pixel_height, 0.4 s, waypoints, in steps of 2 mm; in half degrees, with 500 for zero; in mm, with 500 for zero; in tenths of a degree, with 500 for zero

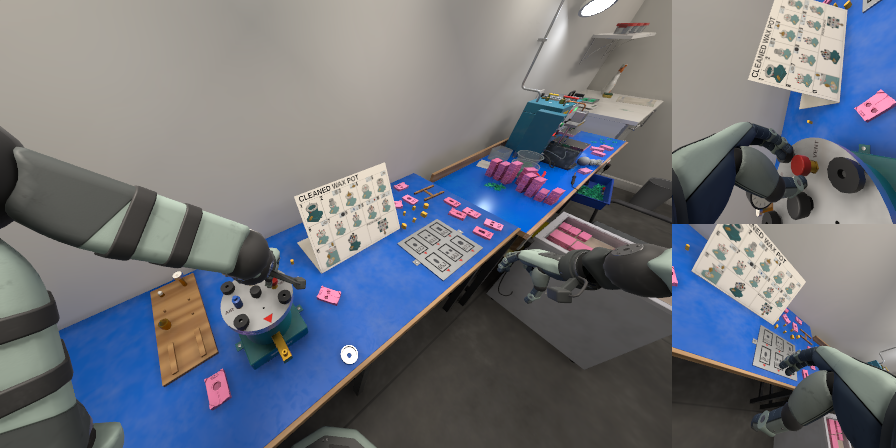R 394 424 275, 1 100 0, -9 0 100, 65, tips 13 1 105, 20 78 106, 6 78 106, -8 34 56. L -162 472 324, -17 98 -1, 4 0 -100, 31, tips 12 -17 104, 20 -61 105, 5 -62 105, -8 -34 55. Base. Camera 1500, 0 67 74, 100 0 0

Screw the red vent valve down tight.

R516282538500500500501t500500500i500500500m500500500r500500499 L272276512514421501501t500500500i500500500m500500500r500500499 B500500500
